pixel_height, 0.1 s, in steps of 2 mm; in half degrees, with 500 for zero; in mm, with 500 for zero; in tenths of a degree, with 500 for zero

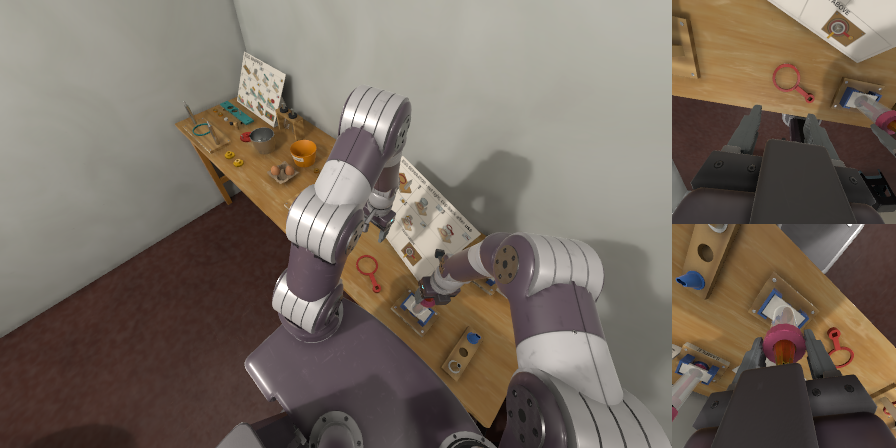R 288 768 243, 0 100 0, -100 0 -5, 56. L 123 681 435, 0 100 0, 70 0 -71, 62. Base. Camera 1733, 0 83 56, 100 0 0

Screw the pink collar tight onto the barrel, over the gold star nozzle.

R427297483500500501516 L373230526 B500500500
